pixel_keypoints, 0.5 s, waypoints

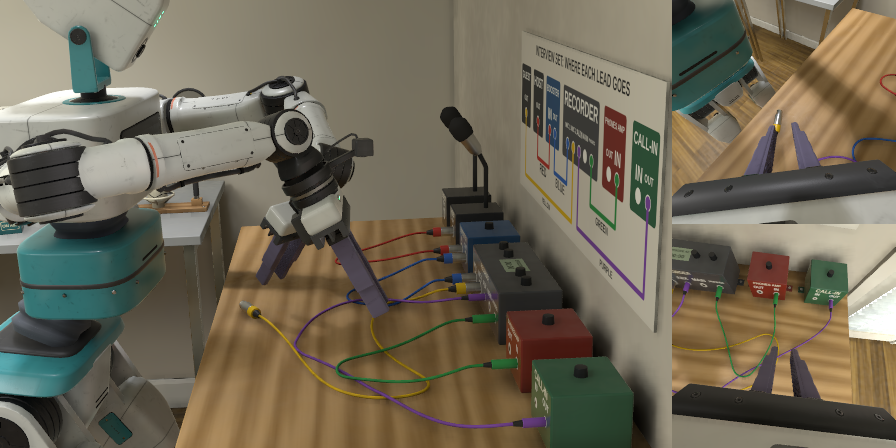R 56 105 1261, 48 85 23, -2 28 -96, 23. L -109 84 1605, -39 67 63, 70 -23 68, 29. Base. Camera 598, -4 -96 -27

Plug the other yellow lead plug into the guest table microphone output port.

R479504470522611471522629470 L445529468443593473417601479 B500500500
